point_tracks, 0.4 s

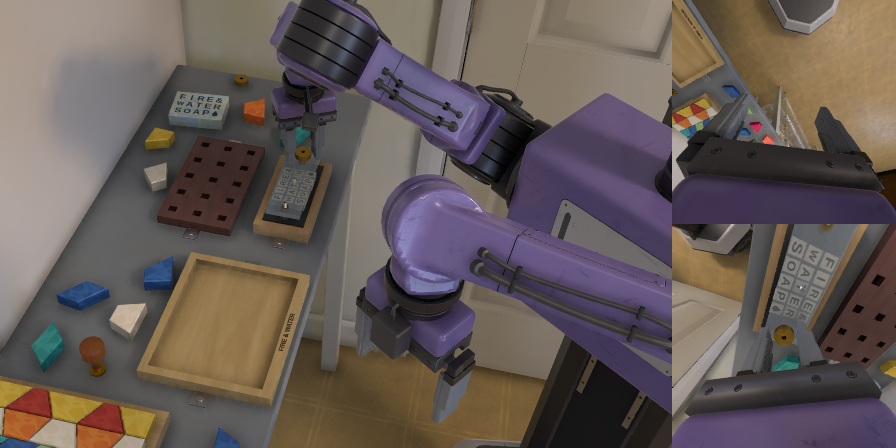R -55 -121 1393, -5 70 71, -95 19 -24, 36. L 70 149 833, -5 70 71, 68 55 -49, 94. Camera 973, 5 -70 -71
0: (303.5, 92.0, 1.307)
1: (318.0, 147.8, 1.399)
2: (286.1, 153.2, 1.386)
10: (419.7, 295.0, 0.748)
11: (447.6, 409.1, 0.805)
12: (365.3, 336.8, 0.861)

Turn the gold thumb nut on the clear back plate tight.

0: (303.5, 91.6, 1.307)
1: (306.2, 139.8, 1.411)
2: (297.7, 160.6, 1.373)
10: (419.9, 294.8, 0.748)
11: (447.8, 408.9, 0.805)
12: (365.4, 336.6, 0.861)
